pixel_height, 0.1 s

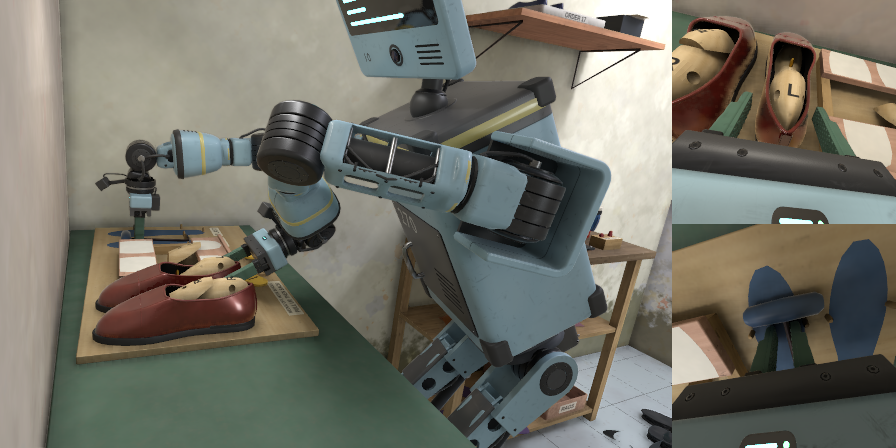R -452 396 1128, -3 100 -1, -40 0 92, 18. L -186 357 857, -81 47 -36, -40 0 92, 77. Base. Camera 423, 3 26 96, 99 -11 0

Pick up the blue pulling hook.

R137238026500500500500 B500500500
